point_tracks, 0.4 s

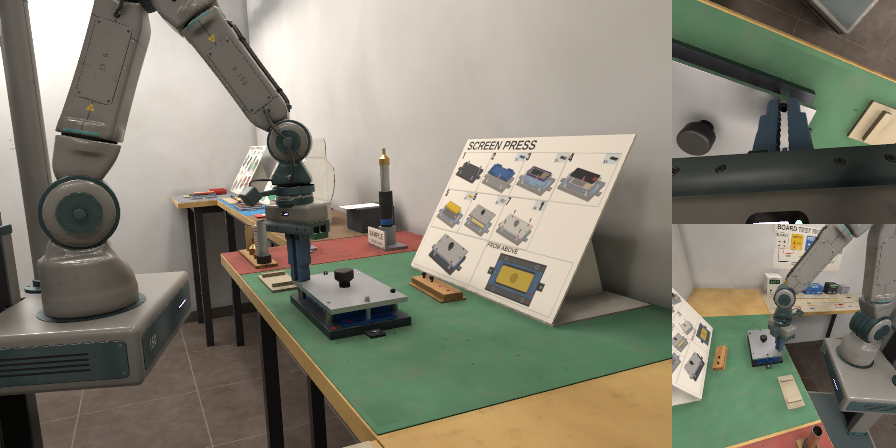R -61 85 925, 7 99 15, -72 -6 69, 7. Base. Camera 283, -6 -99 -16
0: (294.1, 203.0, 0.907)
1: (304.8, 273.5, 0.916)
2: (294.2, 271.6, 0.935)
base: (0.000, 0.000, 0.000)

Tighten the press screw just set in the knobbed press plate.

0: (293.6, 203.1, 0.907)
1: (297.6, 274.1, 0.916)
2: (299.6, 271.2, 0.935)
